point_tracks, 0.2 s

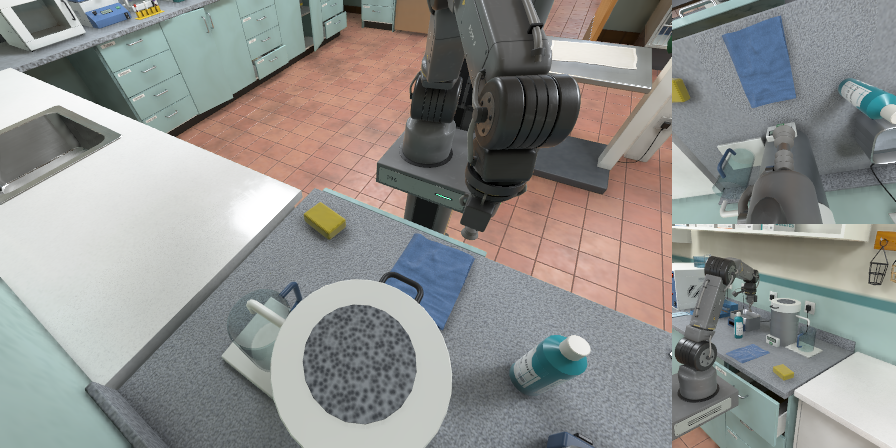R 204 15 459, 7 65 76, 83 38 -40, 40. Base. Camera 1505, -7 -65 -76
0: (495.1, 171.6, 0.369)
1: (449.2, 225.3, 0.471)
2: (489.0, 240.7, 0.447)
base: (0.000, 0.000, 0.000)

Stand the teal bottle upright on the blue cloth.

0: (494.7, 171.4, 0.369)
1: (449.0, 225.1, 0.471)
2: (488.7, 240.6, 0.447)
base: (0.000, 0.043, -0.001)
